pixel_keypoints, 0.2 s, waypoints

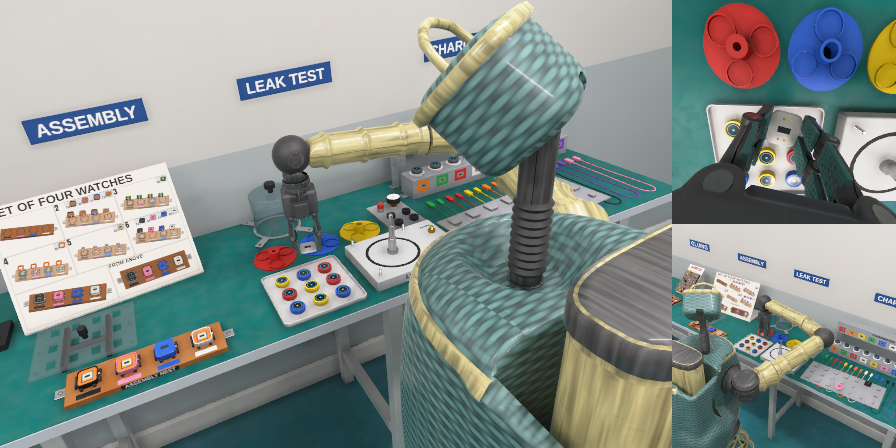R -71 45 1170, 12 86 49, 98 -18 8, 38. Base. Camera 1459, -11 -87 -49

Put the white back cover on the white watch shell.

R463461500460529500480524500 B500500569
